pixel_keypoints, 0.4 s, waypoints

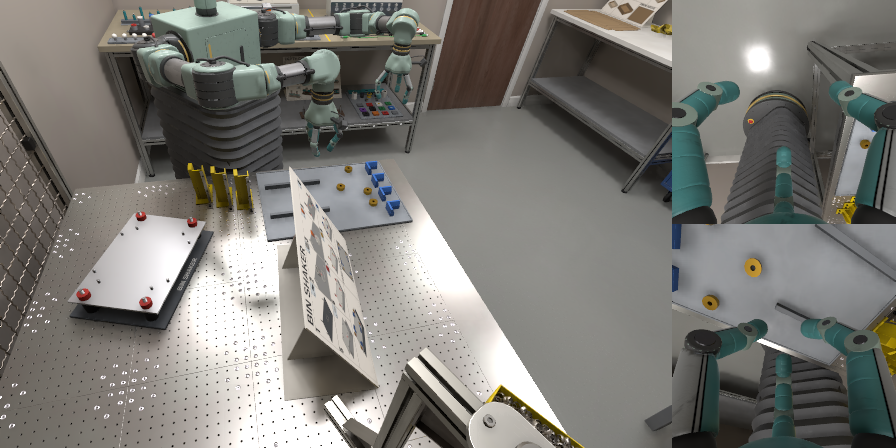R -47 -229 1118, -6 72 69, -98 9 -18, 38, tips 0 -27 147, 24 14 146, -24 13 147. L 214 -478 1377, -5 72 69, 64 56 -53, 94, tips 0 55 146, 47 -27 147, -47 -27 147. Base. Camera 767, 6 -72 -69

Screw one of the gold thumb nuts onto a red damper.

R511346606516395598501397598t500500500i500500500m500500500 L562257500567314502547299498i501500500m500500499 B500500500
